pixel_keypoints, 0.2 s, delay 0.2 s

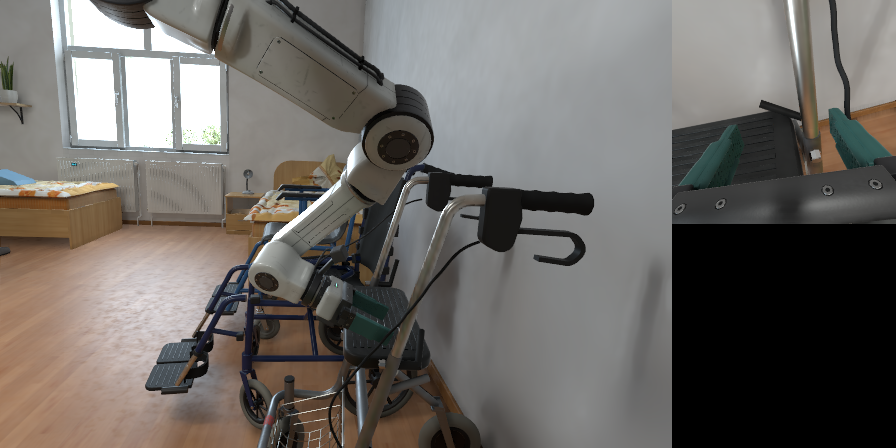R 85 183 728, 89 45 4, -5 18 -98, 94. Camera 987, 4 -98 -19

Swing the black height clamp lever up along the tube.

R512619500
